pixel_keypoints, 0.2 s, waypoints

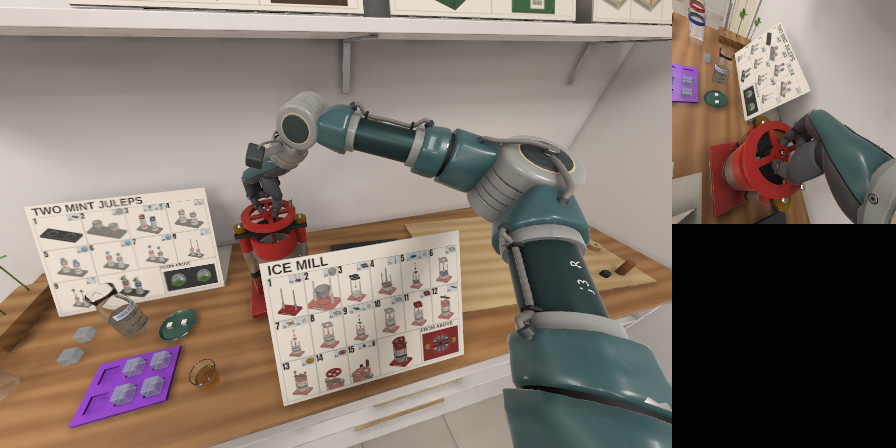R -153 -31 498, -1 79 62, -90 -28 33, 11, tips 14 28 124, 16 65 126, 6 45 63, -10 43 56, -22 41 51. Base. Head -14 37. Camera 573, 0 -79 -61

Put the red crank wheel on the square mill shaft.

R420399499435480503427476495t503520494i503478492m500500501r499500500l501499501 B500500500
